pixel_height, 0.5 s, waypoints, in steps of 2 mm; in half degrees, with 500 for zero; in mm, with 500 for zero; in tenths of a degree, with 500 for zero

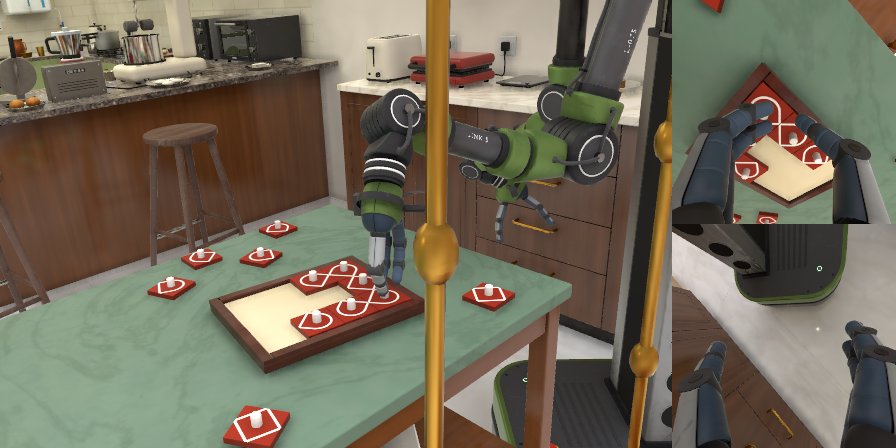R 490 682 1606, 26 90 -35, -96 28 -1, 126, tips 0 -75 146, 12 74 147, -12 74 147. L 46 412 815, 0 100 1, -33 1 -94, 23, tips 0 21 145, 12 -20 147, -12 -20 147. Base. Camera 1293, -3 36 93, 100 7 0

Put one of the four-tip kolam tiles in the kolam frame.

R523228305 L479265435500463499501t500500501i500500500m500500500 B500500500
